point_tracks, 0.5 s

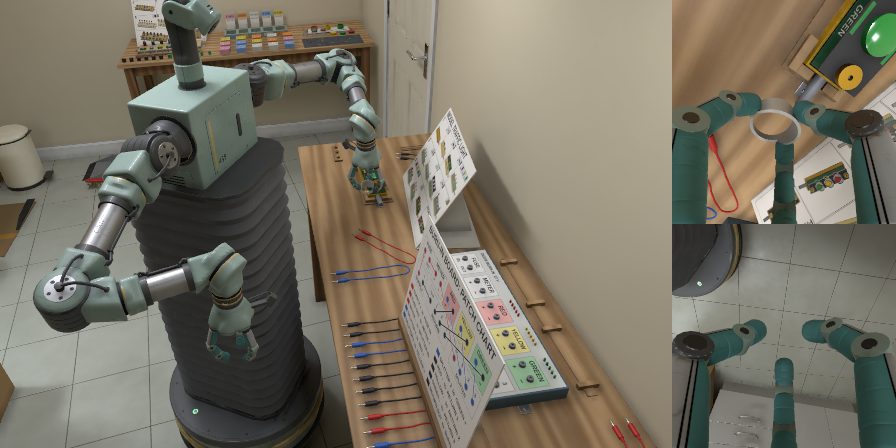R -216 277 1186, 2 82 57, -9 57 -81, 35, tips 0 -25 147, 22 13 147, -22 13 147. L 104 -129 1739, 8 72 69, 27 -68 68, 36, tips 0 17 146, 26 -15 146, -26 -14 146. Base. Camera 1016, -4 -81 -58
0: (229.4, 309.6, 1.118)
1: (239.5, 339.9, 1.209)
2: (233.5, 359.2, 1.164)
3: (0.000, -0.025, 0.147)
4: (0.022, 0.013, 0.147)
5: (-0.022, 0.013, 0.147)
10: (365.6, 152.9, 1.656)
11: (369.1, 177.6, 1.758)
12: (365.2, 188.5, 1.720)
13: (0.000, 0.017, 0.146)
14: (0.026, -0.015, 0.146)
15: (-0.026, -0.014, 0.146)
base: (0.000, 0.000, 0.000)

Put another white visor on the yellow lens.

0: (229.5, 309.7, 1.118)
1: (239.5, 340.0, 1.209)
2: (233.5, 359.2, 1.164)
10: (370.2, 123.8, 1.752)
11: (368.8, 149.5, 1.852)
12: (370.1, 156.9, 1.823)
13: (0.000, 0.013, 0.144)
14: (0.018, -0.011, 0.143)
15: (-0.017, -0.010, 0.143)
